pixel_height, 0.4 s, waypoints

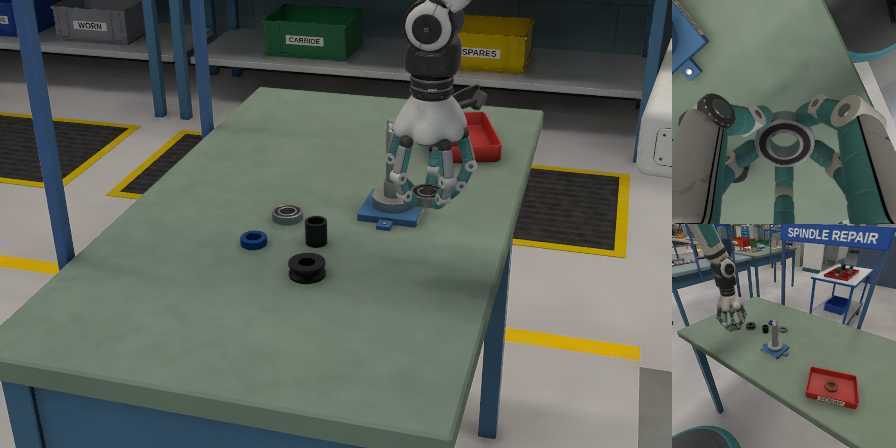R 124 598 1251, 0 100 0, -26 0 -97, 44, tips 0 -29 146, 29 -10 146, 18 25 146, -18 25 146, -28 -9 145. Base. Camera 724, -1 46 89, 100 2 0

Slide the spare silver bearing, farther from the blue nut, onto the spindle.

R413132188500500500485t500522488i470511482m482473482r519473481l529511483 B500500500
